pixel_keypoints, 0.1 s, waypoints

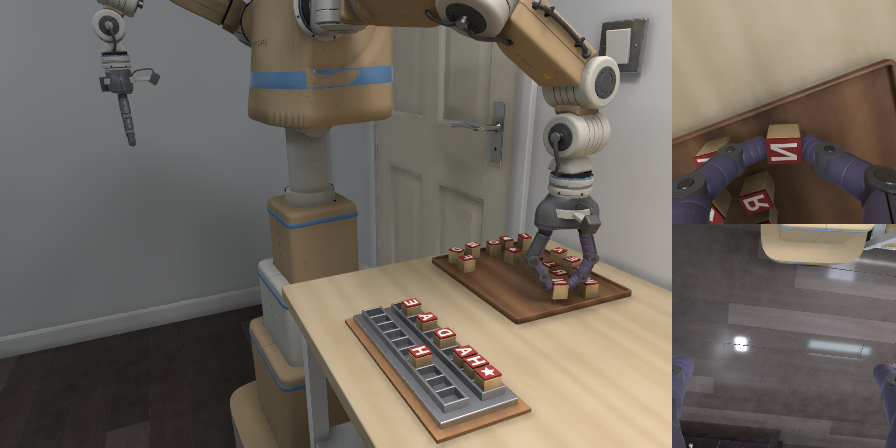R -479 -205 1104, 5 94 33, 42 28 -86, 126, tips 0 -74 146, 0 74 147. L 358 93 761, 5 94 33, -100 5 2, 19, tips 0 18 146, 0 -17 146. Base. Camera 395, -5 -94 -33

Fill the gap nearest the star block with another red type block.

R285288500294362500296373500 L730454489714563488729563489t500490496i500515494 B500500500
